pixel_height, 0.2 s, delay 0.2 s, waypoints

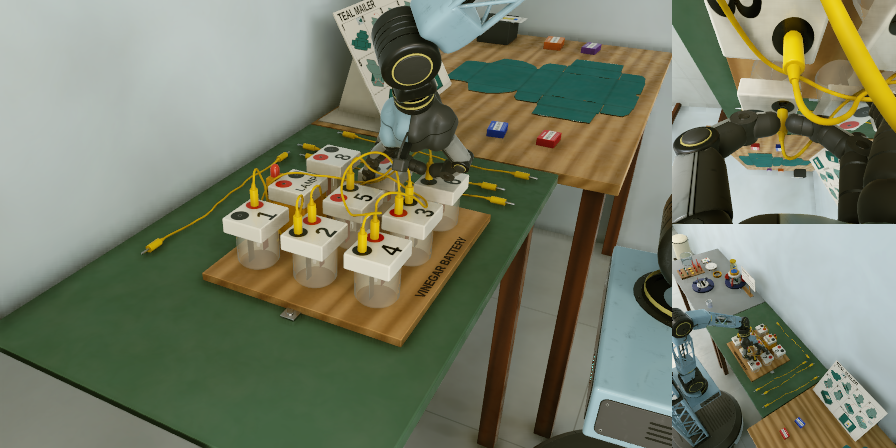R 152 476 1012, 22 86 46, -90 -1 44, 4, tips 0 -16 159, 30 96 175, 0 12 162, -30 96 176. Base. Camera 598, 0 50 87, 100 0 0

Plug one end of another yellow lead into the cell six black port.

R427172118498500500496t500522485i500499501m500467474r500499501 B500500500
